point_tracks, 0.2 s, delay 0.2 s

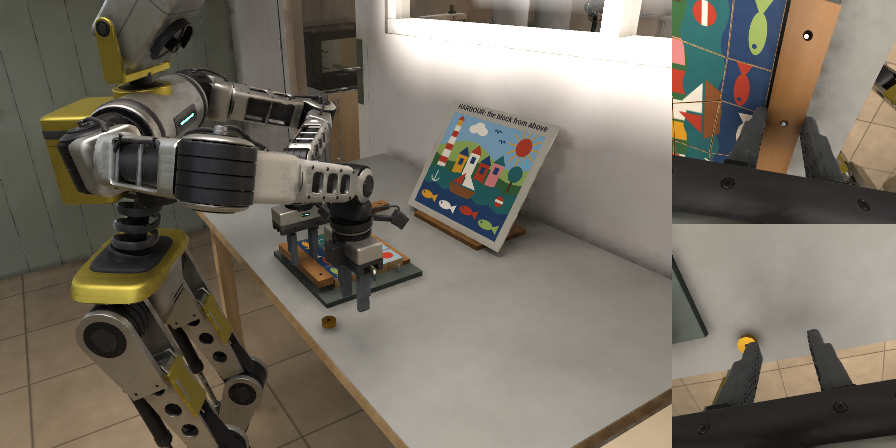R 32 125 949, 5 91 42, 50 34 -80, 45. L -68 69 1175, 5 91 42, -87 24 -43, 34. Base. Camera 601, -5 -91 -42
0: (351.0, 233.0, 0.899)
1: (343.8, 287.3, 0.975)
2: (363.8, 304.2, 0.923)
10: (299.1, 203.7, 1.124)
11: (291.8, 258.9, 1.164)
12: (314.3, 252.1, 1.187)
base: (0.000, 0.000, 0.000)

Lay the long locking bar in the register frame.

0: (350.8, 233.1, 0.899)
1: (343.7, 287.3, 0.975)
2: (363.7, 304.3, 0.923)
10: (299.1, 204.7, 1.125)
11: (289.8, 260.5, 1.162)
12: (316.4, 252.4, 1.190)
